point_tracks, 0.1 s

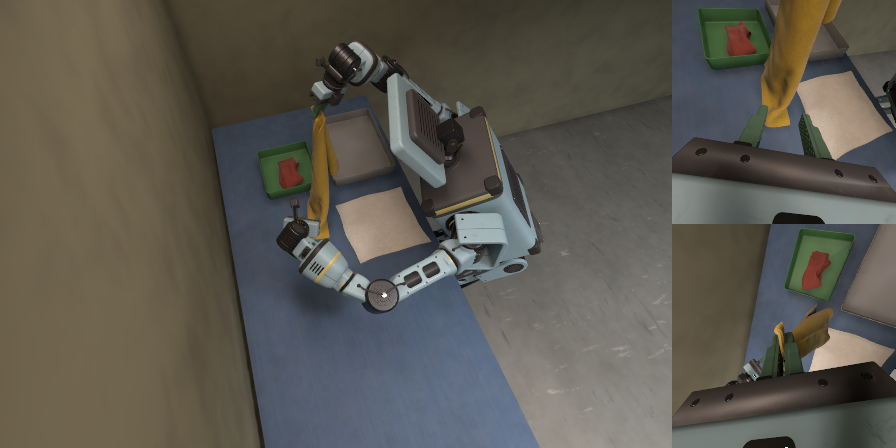R -63 -348 1340, -42 54 73, 64 -39 66, 5. L -91 -16 1435, 19 -27 95, 98 15 -15, 44. Base. Camera 2179, -4 -55 -83
0: (330.8, 83.8, 1.252)
1: (312.5, 114.0, 1.332)
2: (317.8, 112.3, 1.348)
10: (298.8, 228.0, 1.322)
11: (317.5, 219.5, 1.430)
12: (299.2, 216.8, 1.440)
base: (0.000, 0.000, 0.000)

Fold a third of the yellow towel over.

0: (331.0, 82.8, 1.249)
1: (312.7, 113.6, 1.328)
2: (316.2, 111.6, 1.342)
